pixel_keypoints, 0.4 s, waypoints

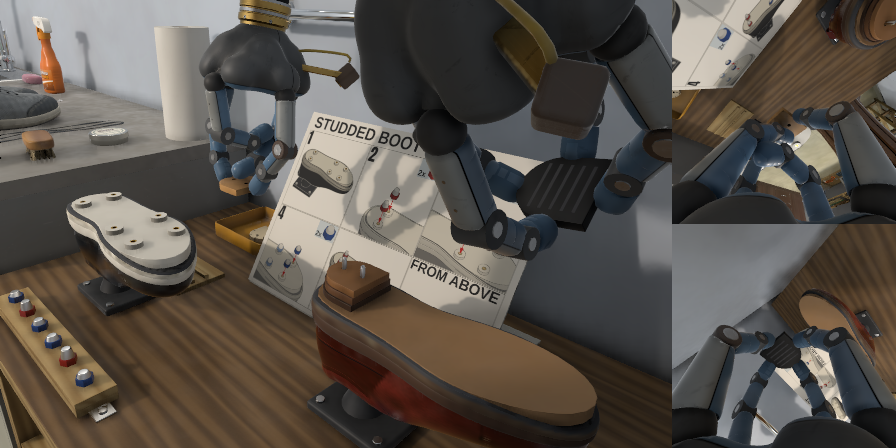R 138 -25 324, 54 59 60, -66 -14 74, 45, tips 0 -32 178, 31 0 178, -1 33 179, -32 0 178. L -119 -62 661, -18 94 27, 71 32 -63, 47, tips 0 31 178, -6 0 165, 0 -36 181, 26 0 114. Camera 434, 2 -92 -39

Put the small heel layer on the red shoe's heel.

R650208497761447516683436482t499526486i472496486m489458472r543507470 L504310318500490332466466327t500489495i500500500m500516494r500500500
